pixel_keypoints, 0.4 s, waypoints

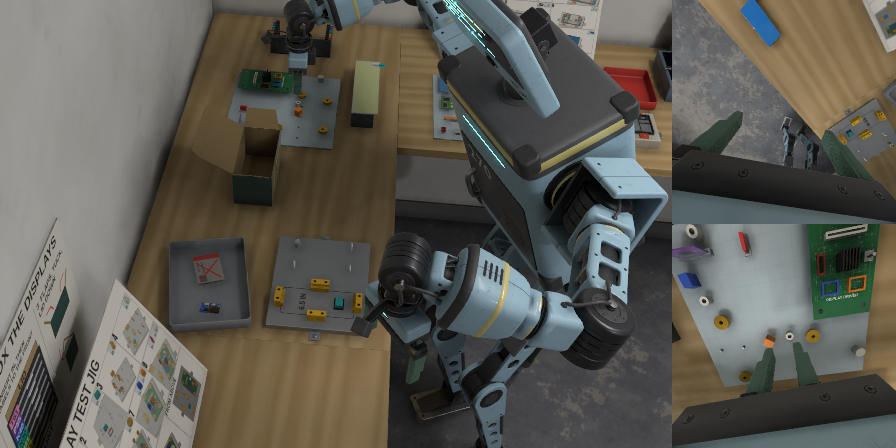R -101 -367 2258, -4 71 71, 1 -71 71, 26. L 91 205 1388, -5 70 71, -53 -62 58, 110. Base. Camera 1430, 5 -70 -71

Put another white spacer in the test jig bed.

R462250515460314514463298514 L561615500
